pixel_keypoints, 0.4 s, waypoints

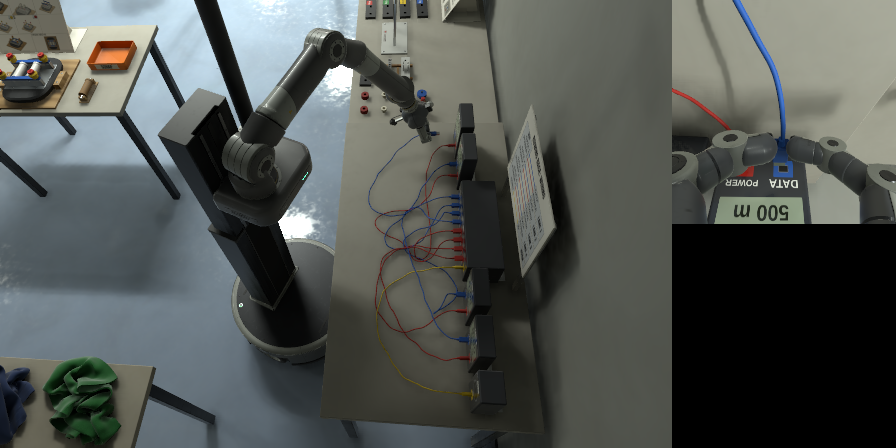R 369 -364 1855, 52 40 76, 0 -88 47, 7, tips 0 -18 159, 30 126 155, 0 12 161, -30 126 156. Base. Camera 1507, -8 -51 -86

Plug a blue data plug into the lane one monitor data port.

R583337514595366514595361510t500510493i500499500m500487492r500500500 B500500500
